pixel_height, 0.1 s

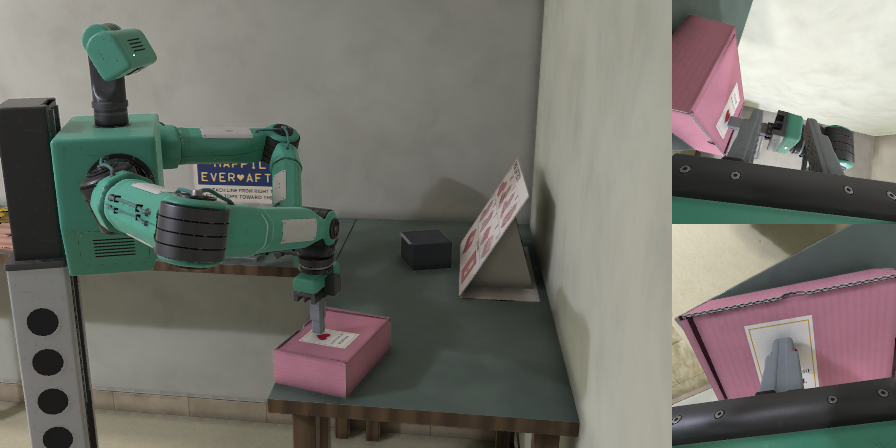R -42 626 1383, 1 100 3, 42 -3 91, 0. L -23 544 1545, 47 5 -88, 7 -100 -2, 44. Base. Camera 714, 0 29 96, 100 1 0

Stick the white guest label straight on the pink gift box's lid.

R317330077500500500500 L327259170 B500500500
